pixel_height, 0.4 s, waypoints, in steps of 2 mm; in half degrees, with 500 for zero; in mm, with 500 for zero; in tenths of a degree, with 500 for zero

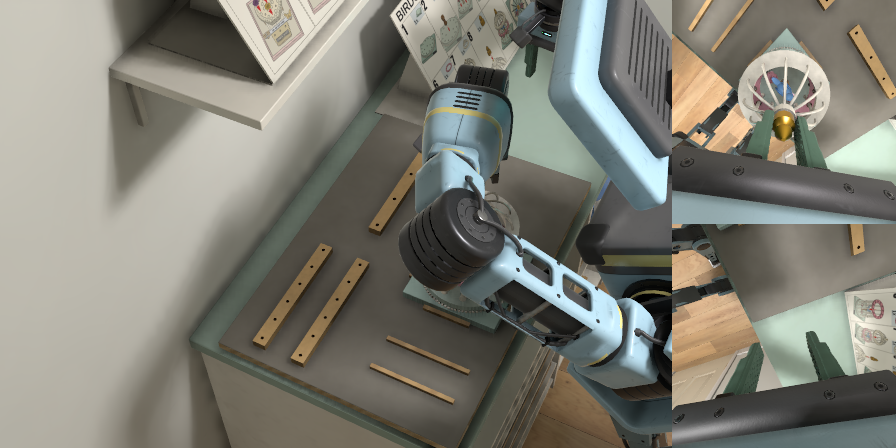R 292 1133 1257, 0 100 0, -81 0 59, 52. L 145 1142 1009, 0 100 0, -8 0 100, 25. Base. Camera 2196, -5 77 64, 100 6 0

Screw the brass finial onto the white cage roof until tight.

R546074532 L473189527500603499475 B500500500
